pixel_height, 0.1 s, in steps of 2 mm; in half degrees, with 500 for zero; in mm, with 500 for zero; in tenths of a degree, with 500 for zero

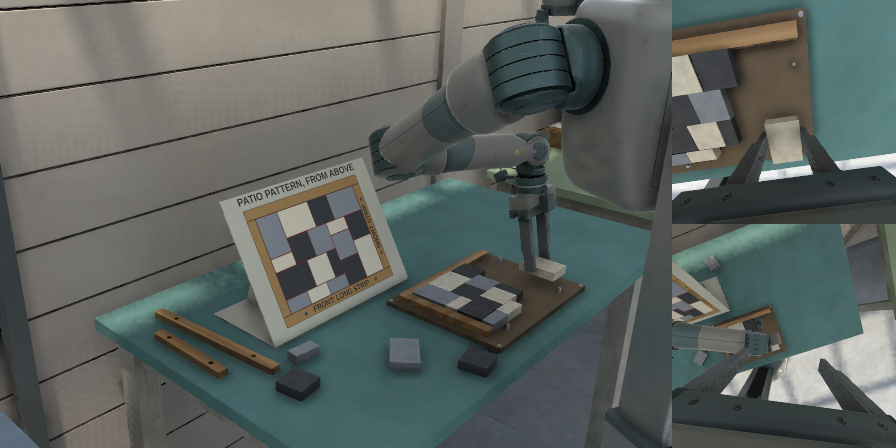R 498 270 1554, 0 100 0, 94 0 35, 128. L 464 685 1471, 15 98 -13, 68 0 73, 57. Base. Camera 1628, 0 38 93, 100 -1 0

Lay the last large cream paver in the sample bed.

R564070679500500500500 L536260472500500500490 B500500500
